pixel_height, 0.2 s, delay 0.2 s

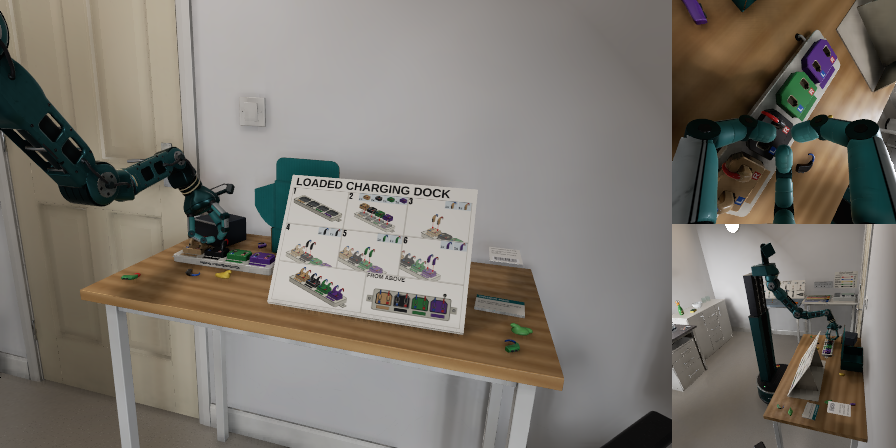R -304 384 1180, 49 83 -28, -12 -26 -96, 19, tips 0 -18 136, 15 9 137, -15 9 136. Base. Camera 446, 1 27 96, 100 -3 0

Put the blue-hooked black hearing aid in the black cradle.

R214231083500500500501t500500500i500500500m499501500 B500500500
